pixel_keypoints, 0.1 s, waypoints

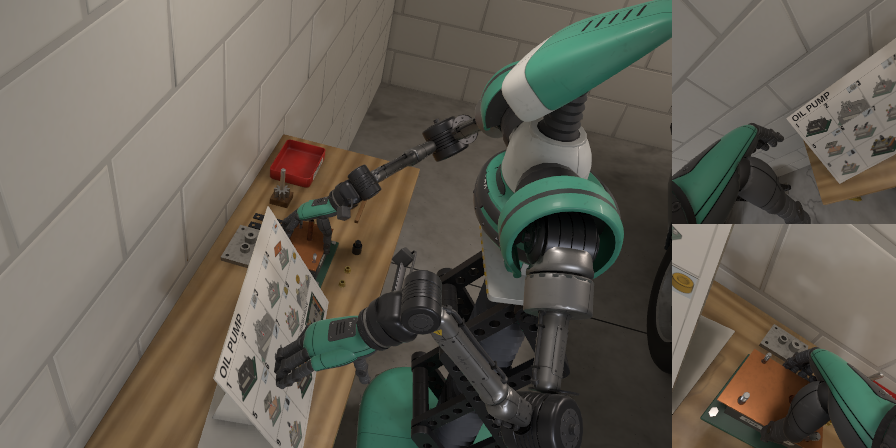R -69 47 1543, -15 81 57, -96 -26 12, 83, tips 16 -1 125, 21 97 126, 4 97 125, -12 97 122, -28 94 108. L -16 215 943, -11 74 67, 99 14 0, 96, tips 15 12 123, 21 -106 124, 4 -106 125, -13 -107 122, -28 -104 102. Base. Camera 1132, 11 -74 -67

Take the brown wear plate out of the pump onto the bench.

R477462496488532497453517496t503552492i499473501m500485499r500493501l500500500 L496640500527726500449710500 B500500500
